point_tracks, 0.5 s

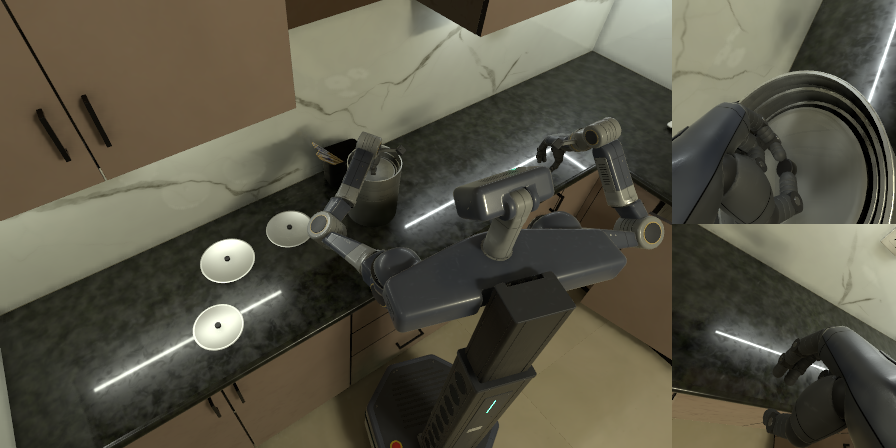R 670 -191 1427, 2 64 77, -26 -74 63, 32, tips 15 23 124, 24 71 126, 7 70 125, -10 40 66, -21 39 59. L 136 -197 1614, 2 64 76, -13 76 -64, 6, tips 18 -31 107, 18 -60 109, 6 -45 63, -10 -43 56, -22 -42 51. Base. Camera 1321, -2 -64 -77
0: (559.6, 132.7, 1.335)
1: (550.4, 168.3, 1.410)
2: (541.3, 157.5, 1.443)
3: (0.015, 0.023, 0.124)
4: (0.024, 0.071, 0.126)
5: (0.007, 0.070, 0.125)
6: (-0.010, 0.040, 0.066)
7: (-0.021, 0.039, 0.059)
10: (374.3, 142.2, 1.522)
11: (372.5, 170.7, 1.606)
12: (373.1, 165.8, 1.622)
13: (0.018, -0.031, 0.107)
14: (0.018, -0.060, 0.109)
15: (0.006, -0.045, 0.063)
16: (-0.010, -0.043, 0.056)
17: (-0.022, -0.042, 0.051)
base: (0.000, 0.000, 0.000)

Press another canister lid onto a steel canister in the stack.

0: (559.7, 132.8, 1.334)
1: (550.5, 168.4, 1.410)
2: (541.4, 157.5, 1.442)
7: (-0.021, 0.039, 0.060)
10: (373.7, 148.7, 1.544)
11: (372.0, 176.0, 1.629)
12: (372.4, 172.2, 1.642)
13: (0.020, -0.052, 0.094)
14: (0.023, -0.039, 0.095)
